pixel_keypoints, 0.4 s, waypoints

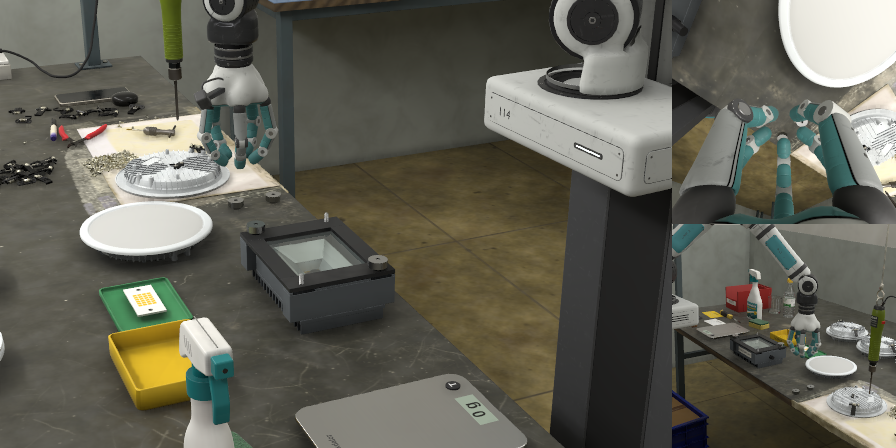R -156 -110 1778, 0 92 39, -20 -38 90, 34, tips 0 -25 146, 24 -7 146, 15 20 147, -15 20 146, -23 -8 146. Camera 716, 0 -92 -39

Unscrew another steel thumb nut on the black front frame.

R406306448401429451417413448t500500500i499499500m500500500r500500500l500500500
